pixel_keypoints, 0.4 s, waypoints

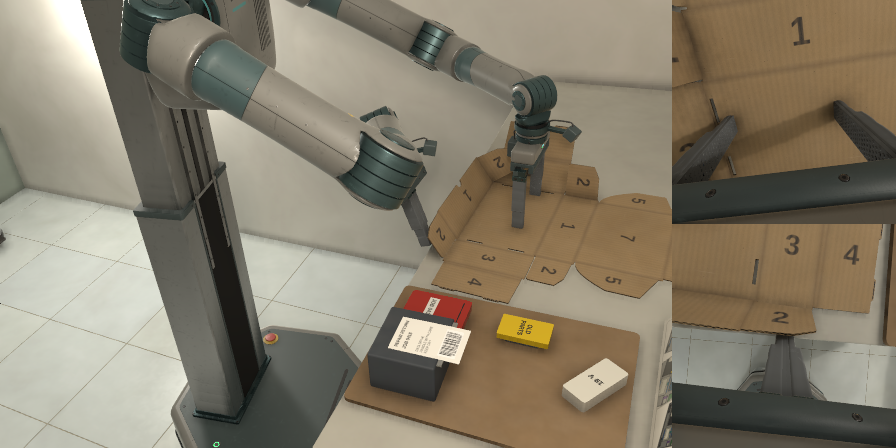R 186 32 1403, 39 84 37, -48 53 -70, 0. L 419 -40 1478, 10 83 55, -48 53 -70, 127. Base. Camera 843, -10 -83 -55

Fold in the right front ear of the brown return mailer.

R569448500592518500588526500 L691406504678506503697452505 B500500500
